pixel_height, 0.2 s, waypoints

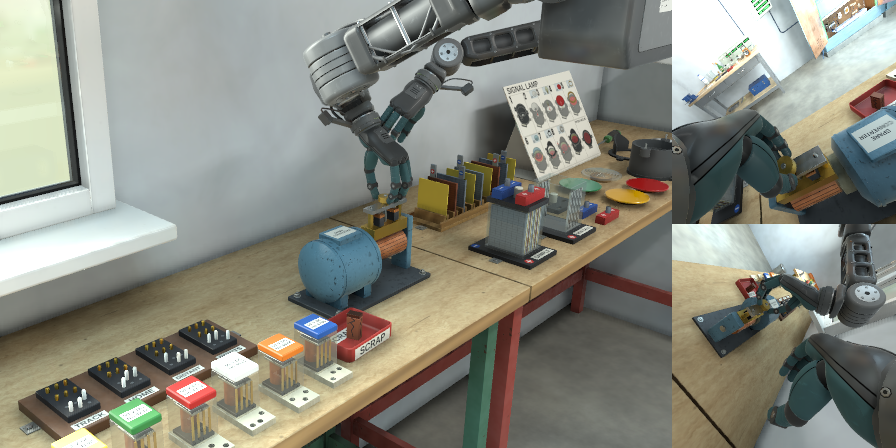R 144 460 1737, -36 92 19, -54 -4 -84, 46, tips 15 16 125, 21 77 125, 4 78 125, -12 78 122. L 107 517 1510, 1 100 0, -79 1 62, 24, tips 16 -27 124, 22 -66 126, 3 -68 126, -13 -60 122. Base. Camera 707, 1 36 93, 100 -2 0

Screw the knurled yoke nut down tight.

R394139248500500500501t500500500i500500500m500500500r500501500 L384194190499448500509t500506500i499494499m500494499r500491500 B500500500
